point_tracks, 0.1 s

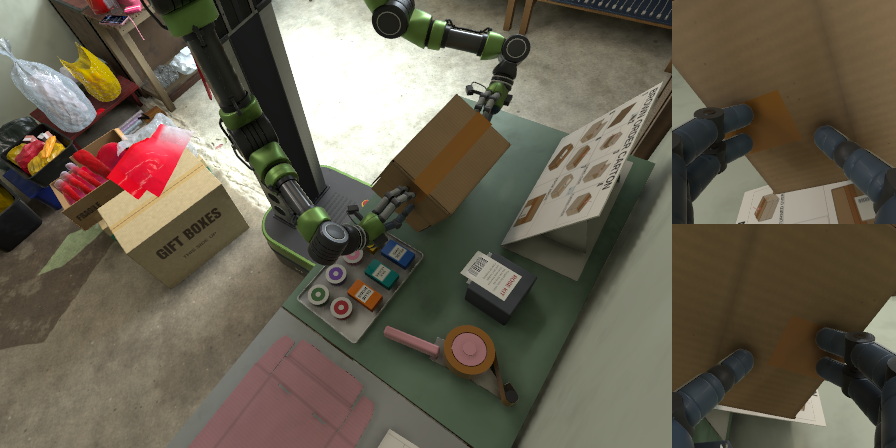R 174 -54 998, 79 -59 17, -21 -51 -83, 44, tips 0 -31 145, 12 31 147, -12 30 146. L 377 -262 1087, -52 74 -42, 16 57 81, 43, tips 0 30 145, 12 -30 146, -12 -29 146. Base. Camera 1007, -16 -53 -84
0: (368.6, 230.3, 0.977)
1: (407.9, 207.8, 1.024)
2: (406.2, 193.1, 0.971)
3: (0.000, -0.031, 0.145)
4: (0.012, 0.031, 0.147)
5: (-0.012, 0.030, 0.146)
10: (494.7, 95.5, 1.137)
11: (476.8, 132.4, 1.112)
12: (479.7, 114.2, 1.061)
13: (0.000, 0.030, 0.145)
14: (0.012, -0.030, 0.146)
15: (-0.012, -0.029, 0.146)
base: (0.000, 0.000, 0.000)

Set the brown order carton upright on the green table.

0: (368.3, 226.6, 0.979)
1: (408.1, 205.8, 1.027)
2: (410.3, 194.1, 0.968)
3: (0.000, -0.031, 0.146)
4: (0.012, 0.030, 0.147)
10: (490.2, 95.2, 1.137)
11: (473.7, 133.2, 1.114)
12: (481.5, 116.0, 1.056)
13: (0.000, 0.032, 0.146)
14: (0.012, -0.030, 0.147)
15: (-0.012, -0.030, 0.146)
